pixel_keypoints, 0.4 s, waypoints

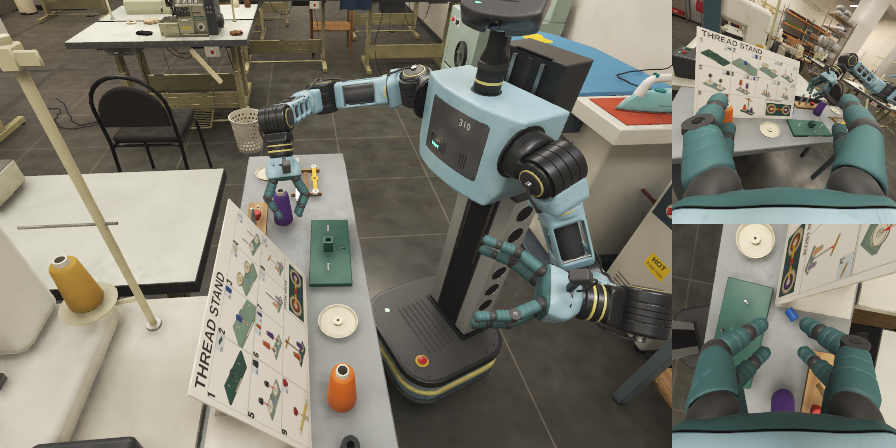R -117 -31 937, 10 97 21, -96 15 -22, 31, tips 19 -24 131, 19 24 131, -19 24 131, -19 -24 131. L 244 94 620, -95 -16 28, 27 -85 45, 112, tips 19 66 131, 19 -66 131, -19 -66 131, -19 66 131. Base. Camera 754, 1 -76 -66

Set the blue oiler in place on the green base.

R417469541445527532432538518i500500500m500500500r500500500 L729608500651533500643643500 B500500500
